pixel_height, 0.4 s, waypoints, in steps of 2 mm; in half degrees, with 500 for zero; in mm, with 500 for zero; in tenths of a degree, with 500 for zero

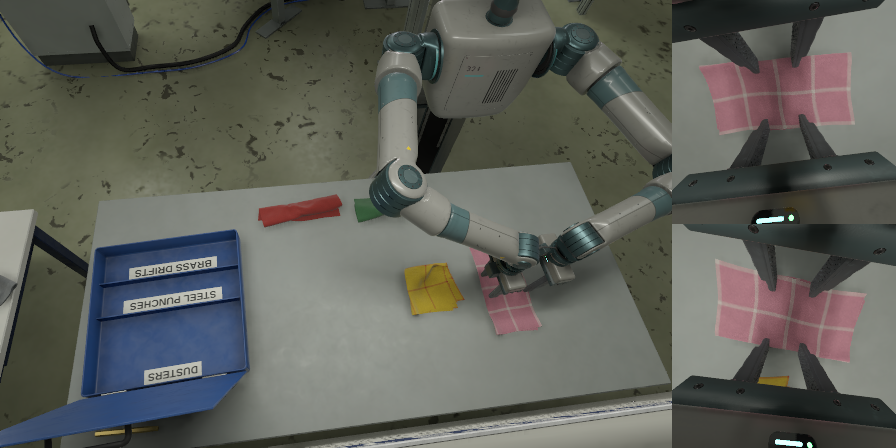R 487 1124 384, 8 100 2, 19 0 -98, 54. L 592 1124 404, -9 100 -1, -19 0 98, 55. Base. Camera 2045, 3 89 45, 100 -4 0

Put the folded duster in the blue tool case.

R486286448500499500500 L519280448500500500500 B500500500
